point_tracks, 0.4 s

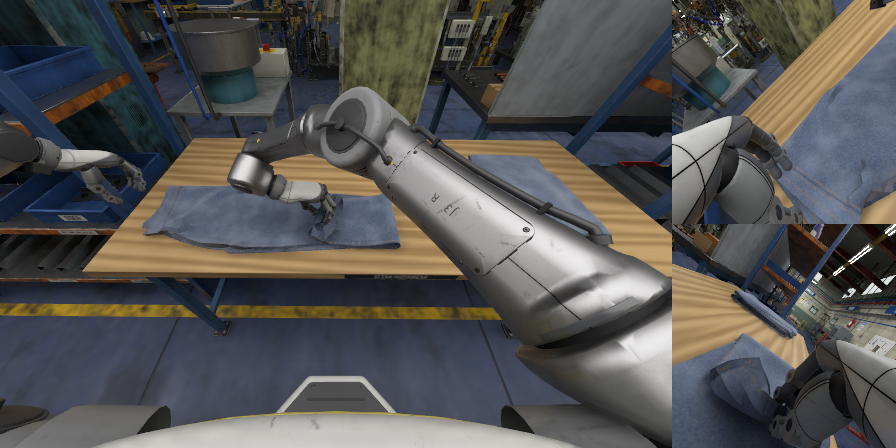R -31 -30 653, 38 61 70, 93 -25 -28, 4, tips 16 36 135, 26 55 136, 7 56 136, -11 52 132. L -551 -82 593, 0 66 75, -34 70 -62, 41, tips 14 -22 134, 25 -80 135, 7 -79 136, -11 -80 131. Base. Head 0 49. Camera 526, 0 -66 -75
0: (304.8, 182.4, 0.569)
1: (320.5, 213.8, 0.656)
2: (327.9, 211.6, 0.649)
3: (0.016, 0.036, 0.135)
4: (0.026, 0.055, 0.136)
5: (0.007, 0.056, 0.136)
6: (-0.011, 0.052, 0.132)
10: (89.7, 151.1, 0.503)
11: (116.0, 199.3, 0.574)
12: (137.3, 185.0, 0.612)
13: (0.014, -0.022, 0.134)
14: (0.025, -0.080, 0.135)
15: (0.007, -0.079, 0.136)
16: (-0.011, -0.080, 0.131)
base: (0.000, 0.000, 0.000)
head: (-0.001, 0.849)

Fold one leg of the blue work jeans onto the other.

0: (307.9, 184.0, 0.573)
1: (317.0, 215.9, 0.663)
2: (323.6, 214.8, 0.660)
3: (0.016, 0.040, 0.133)
4: (0.025, 0.053, 0.135)
5: (0.007, 0.055, 0.135)
10: (89.7, 151.1, 0.503)
11: (115.9, 199.3, 0.574)
12: (137.3, 185.0, 0.612)
15: (0.006, -0.080, 0.135)
16: (-0.011, -0.081, 0.131)
head: (-0.002, 0.849)
